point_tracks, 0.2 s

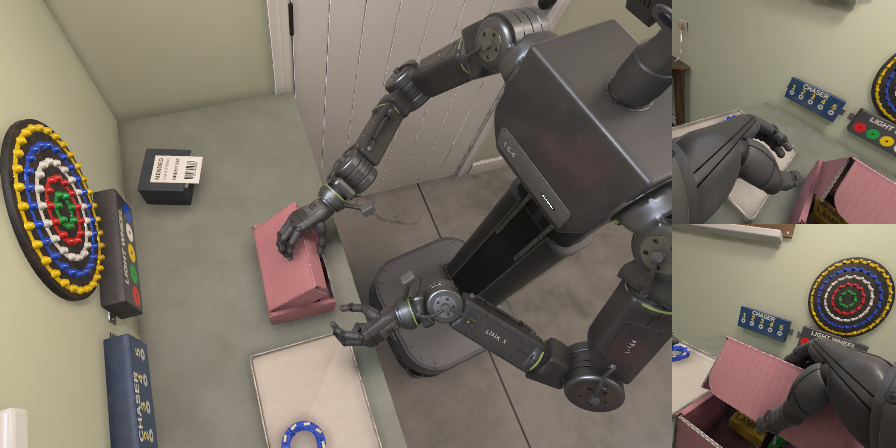R -70 60 929, -20 87 45, -84 8 -53, 62, tips 13 -3 104, 18 70 106, 4 73 105, -10 78 102, -23 70 92. L 10 185 874, -82 -16 55, 43 -80 41, 26, tips 13 -20 105, 20 -59 105, 5 -59 105, -8 -34 55, -18 -34 49. Base. Camera 1005, 5 -43 -90
0: (311.8, 200.7, 0.875)
1: (318.3, 249.3, 0.951)
2: (284.1, 253.9, 0.908)
3: (0.013, -0.003, 0.104)
4: (0.018, 0.070, 0.106)
5: (0.004, 0.073, 0.105)
6: (-0.010, 0.078, 0.102)
7: (-0.023, 0.070, 0.092)
10: (394.2, 335.1, 0.808)
11: (344.9, 306.7, 0.883)
12: (335.0, 327.3, 0.864)
13: (0.013, -0.020, 0.105)
14: (0.020, -0.059, 0.105)
15: (0.005, -0.059, 0.105)
16: (-0.008, -0.034, 0.055)
17: (-0.018, -0.034, 0.049)
base: (0.000, 0.000, 0.000)

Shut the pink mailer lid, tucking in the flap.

0: (320.1, 202.9, 0.894)
1: (319.3, 252.1, 0.965)
2: (289.0, 254.4, 0.917)
3: (0.012, 0.002, 0.105)
4: (0.018, 0.068, 0.106)
5: (0.003, 0.073, 0.105)
7: (-0.024, 0.071, 0.092)
10: (394.1, 335.2, 0.808)
11: (344.7, 306.8, 0.883)
12: (334.8, 327.5, 0.864)
13: (0.013, -0.021, 0.105)
15: (0.005, -0.058, 0.105)
